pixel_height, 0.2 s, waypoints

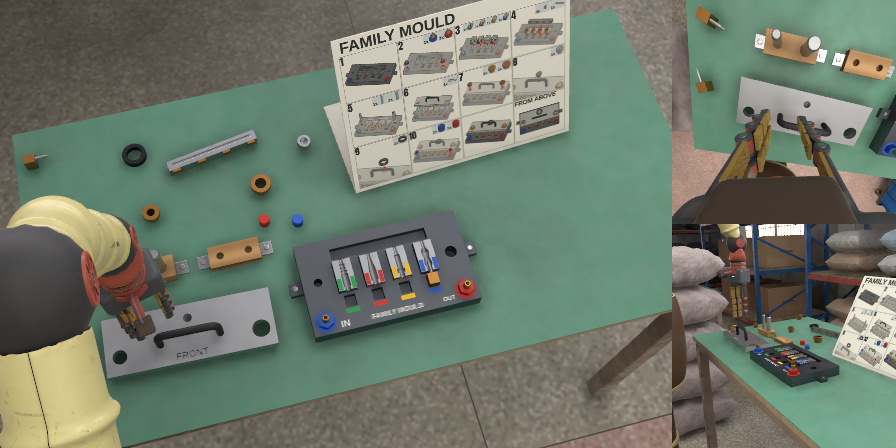R -283 1317 427, 2 100 -2, 88 -1 47, 40. Base. Camera 1433, 1 91 41, 100 -1 0

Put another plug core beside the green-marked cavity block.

R108323116501496502500 B500500500
